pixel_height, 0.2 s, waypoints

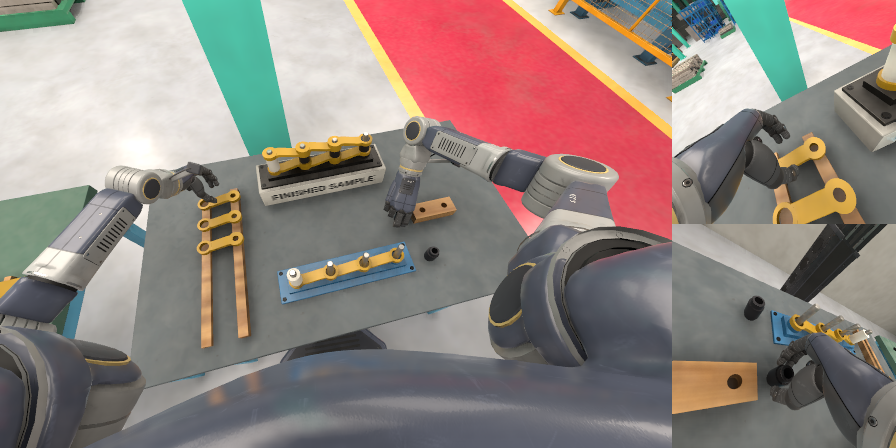R 190 628 358, 0 100 0, -28 0 -96, 32, tips 15 22 125, 23 70 126, 6 69 125, -10 41 66, -21 40 59. L -358 591 419, 24 97 5, 24 0 -97, 43, tips 15 -18 124, 23 -75 125, 6 -76 125, -10 -40 66, -21 -39 60. Base. Head -9 62. Camera 661, 0 88 47, 100 0 0

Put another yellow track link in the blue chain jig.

R400215033500500500481t500505500i500495500m500495500r500500500l500500500 L212190070500500500499t500500500i500500500m500500500r500500500l500500500 B500500500
